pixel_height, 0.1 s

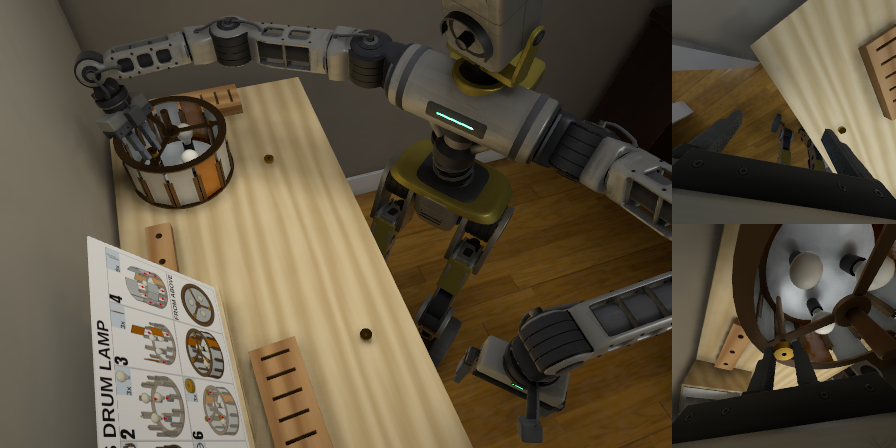R -404 798 771, 34 93 -17, 43 0 90, 24. L 275 727 206, -1 100 0, -89 -1 45, 110. Base. Camera 969, 3 81 58, 100 -4 0

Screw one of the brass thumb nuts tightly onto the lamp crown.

R150151166500500500476 L496391242 B500500500
